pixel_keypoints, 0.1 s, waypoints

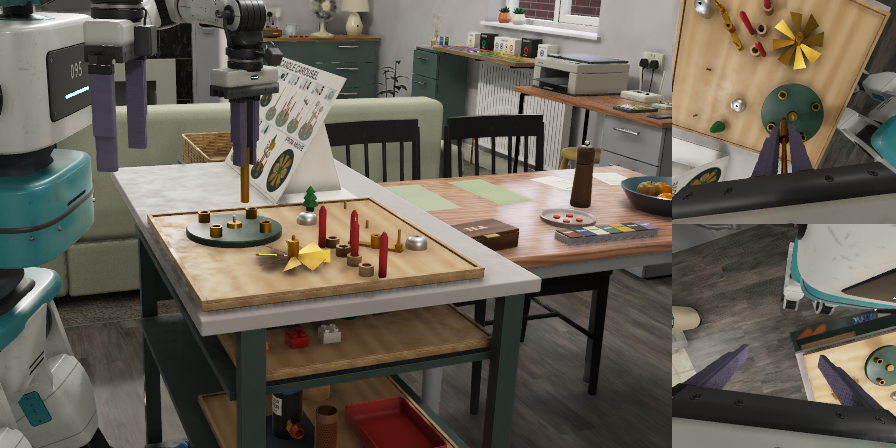R -275 -96 1088, -3 96 29, 4 -29 96, 128. L -169 -121 1555, -3 96 29, -64 20 -74, 16. Camera 1357, 3 -96 -29

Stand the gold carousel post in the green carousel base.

R284248500270407500303372500 L398313491393412494402410487
